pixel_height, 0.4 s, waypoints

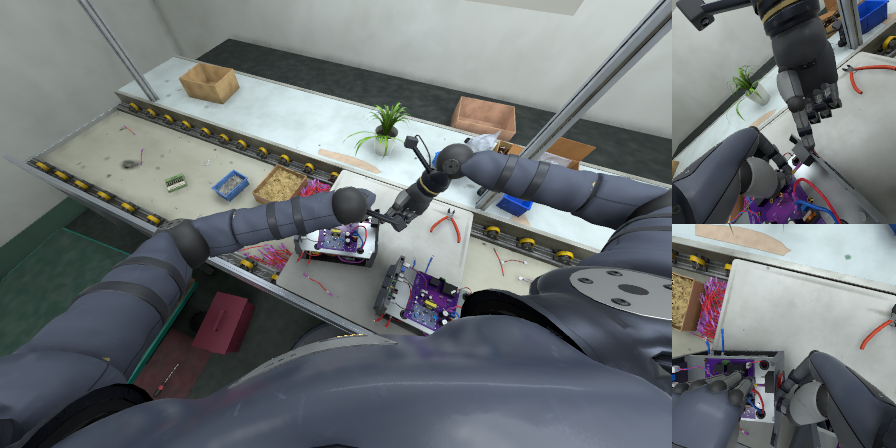R 133 527 323, -70 52 -48, 27 82 50, 0, tips 15 40 124, 17 52 126, 7 44 68, -9 41 60, -21 40 55. L 74 545 337, -2 100 1, -40 0 -92, 0, tips 13 -44 123, 17 -51 125, 7 -45 63, -10 -43 56, -22 -42 51. Base. Head -13 60. Camera 730, 0 86 51, 100 0 0

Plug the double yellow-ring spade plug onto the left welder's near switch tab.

R385218206500500501500t500503499i500496499m500500500r500500500l500499500 L361218184500499500506t502513501i498490501m500501511r500502506l500503505 B500500500
